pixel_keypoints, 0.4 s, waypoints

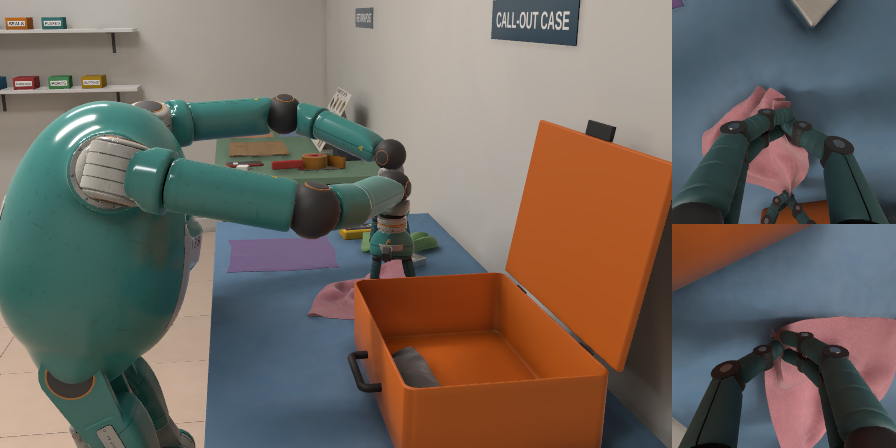R 116 152 1552, 1 96 27, -99 -4 16, 0, tips 0 -9 145, 12 4 146, -12 4 146. L 124 70 1733, 1 96 27, 99 2 -12, 0, tips 0 5 144, 12 1 142, -12 -6 147. Base. Camera 1419, -1 -96 -27

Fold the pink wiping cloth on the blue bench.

R551506493555589493545588493t500520489i500485492m500485492 L552470500557544500546543500t500482489i500506497m500518492
